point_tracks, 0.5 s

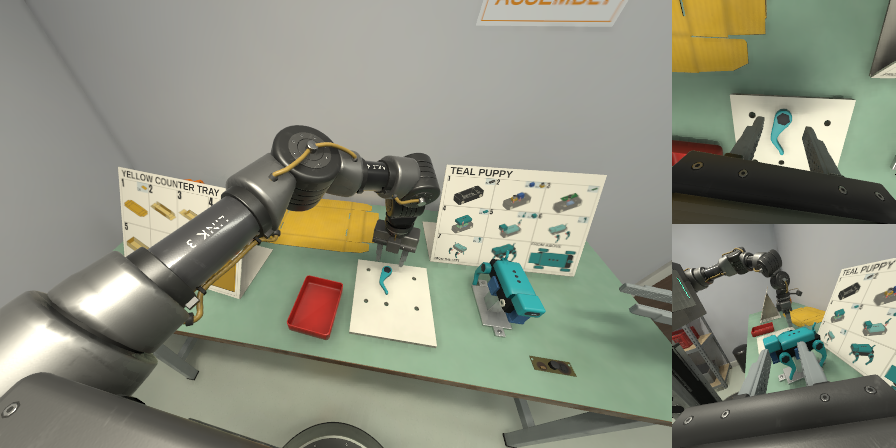R 568 143 447, -91 -21 36, 41 -62 67, 38. L 155 100 677, 0 73 69, 94 24 -25, 54. Base. Camera 607, 0 -73 -68
0: (731.4, 321.1, 0.404)
1: (642.2, 311.6, 0.428)
2: (628.7, 286.1, 0.466)
10: (396.6, 228.0, 0.595)
11: (402.2, 261.4, 0.668)
12: (376.5, 254.3, 0.686)
base: (0.000, 0.000, 0.000)

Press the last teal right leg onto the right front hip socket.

0: (731.4, 321.0, 0.403)
1: (642.2, 311.6, 0.427)
2: (628.7, 286.1, 0.466)
10: (395.0, 231.7, 0.600)
11: (398.7, 263.4, 0.675)
12: (377.7, 257.8, 0.690)
